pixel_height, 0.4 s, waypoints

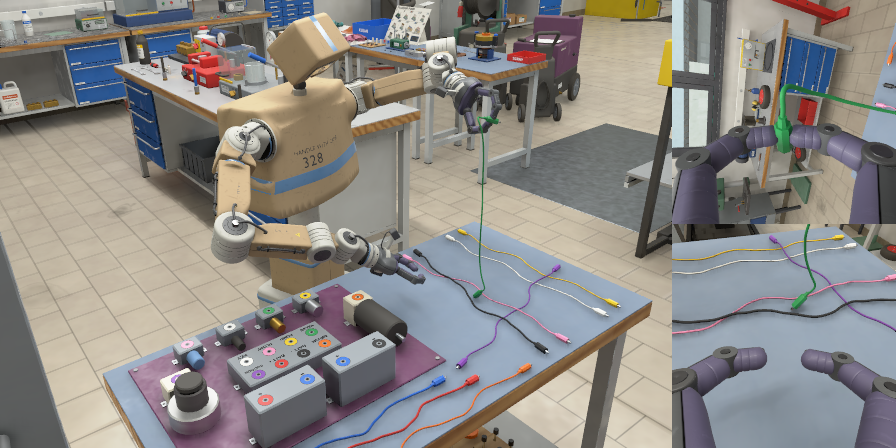R 182 815 1350, 83 50 23, 27 0 -96, 26, tips 0 -21 130, 0 21 131. L 348 429 1378, 38 34 -86, -37 91 20, 6, tips 0 12 129, 0 -11 130. Base. Camera 906, -2 44 90, 100 4 0

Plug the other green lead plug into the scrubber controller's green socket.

R420273091500500500501t500500500i500501500 L492121477500500500494t500479484i500534468 B500500500
